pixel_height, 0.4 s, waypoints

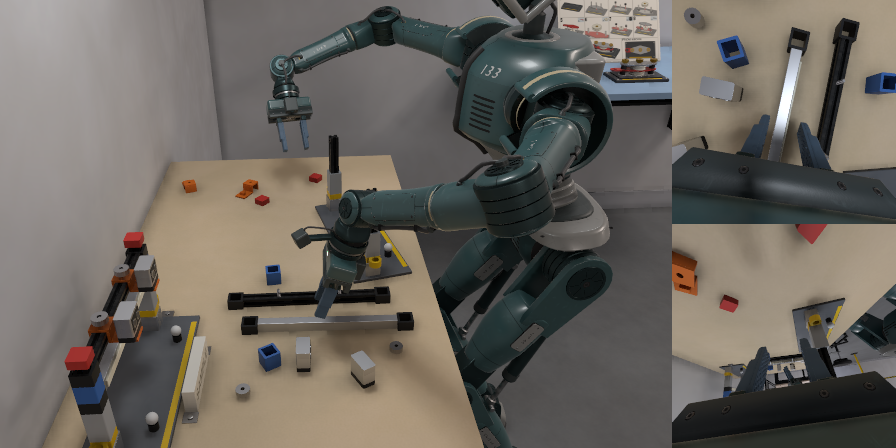R -110 594 1405, 17 76 -63, 96 0 27, 44. L -33 676 865, -34 94 -1, -2 0 100, 40. Base. Camera 734, -1 51 86, 100 1 0

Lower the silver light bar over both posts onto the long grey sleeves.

R294145139 L314319019500500501500
